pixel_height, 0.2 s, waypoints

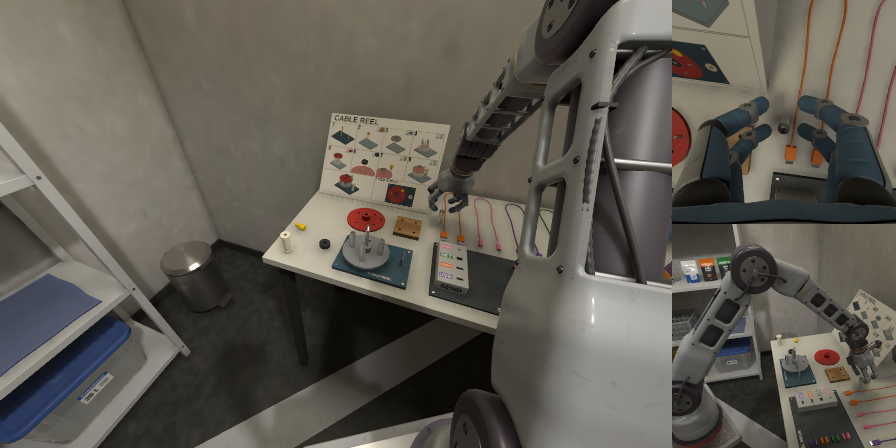R 346 440 651, 6 94 34, 98 1 -20, 31, tips 18 -24 146, 18 24 146, -18 24 146, -18 -24 147. Base. Head -10 39. Camera 514, 0 63 78, 100 0 0

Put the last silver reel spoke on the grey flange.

R441207059500500500501i500500500m500500500r500500500 B500500500
